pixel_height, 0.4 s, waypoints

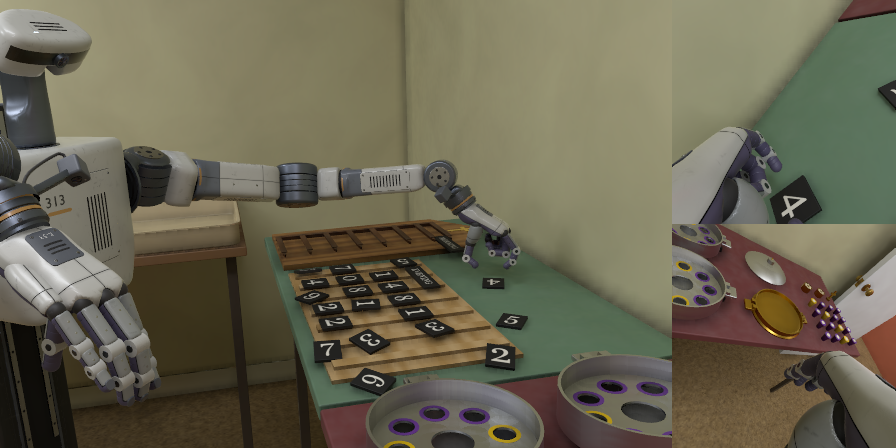R -233 266 543, 0 100 0, 90 0 -43, 96, tips 15 -12 123, 21 106 124, 4 106 125, -13 107 122, -28 104 102. L 308 444 1307, 0 100 -8, -95 2 30, 32, tips 15 -14 114, 15 -80 115, 6 -43 73, -10 -40 65, -21 -39 58. Base. Camera 488, -1 25 97, 100 5 0

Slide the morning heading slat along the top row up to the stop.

R096368223 L491276019496490502505t500504499i500497500m500500502r500500501l500500501 B500500500
